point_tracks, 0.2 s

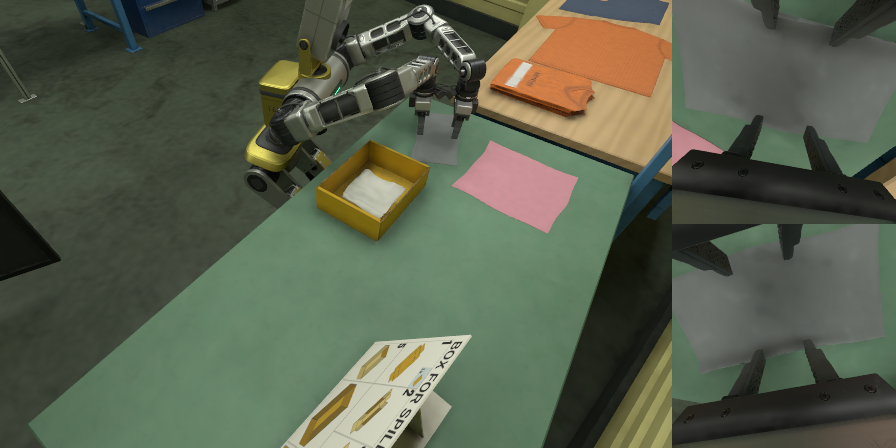R 289 -335 1304, 8 67 74, -21 74 -64, 54. L 402 -320 1294, -2 66 75, 21 -74 64, 57. Base. Camera 1622, 2 -65 -76
0: (423.2, 92.2, 1.215)
1: (420.6, 118.5, 1.328)
2: (419.2, 131.0, 1.280)
10: (463.7, 96.3, 1.203)
11: (454.2, 122.0, 1.319)
12: (454.0, 135.2, 1.269)
base: (0.000, 0.000, 0.000)

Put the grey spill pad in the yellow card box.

0: (421.7, 96.5, 1.226)
1: (419.5, 122.3, 1.339)
2: (418.1, 134.8, 1.291)
10: (461.5, 100.6, 1.216)
11: (452.2, 125.7, 1.331)
12: (452.0, 138.9, 1.282)
